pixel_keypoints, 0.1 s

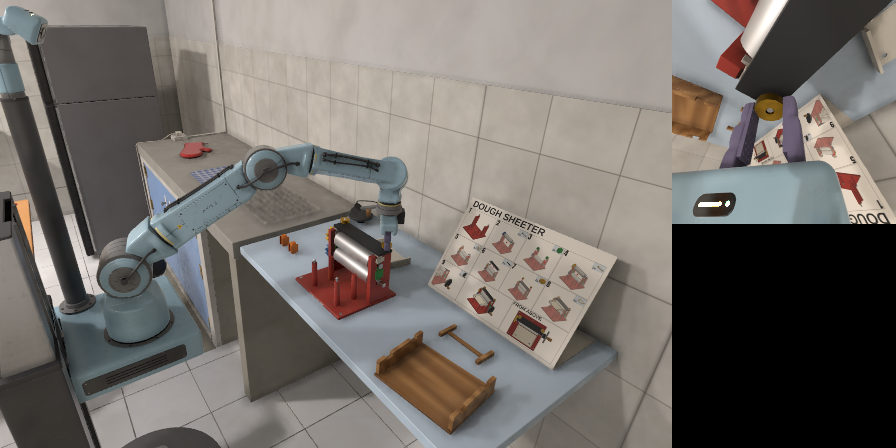R 142 46 1200, -1 90 43, 8 -43 90, 27. Base. Camera 752, 1 -90 -44

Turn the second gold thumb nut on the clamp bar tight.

R554464499550525510553520488 B500500500
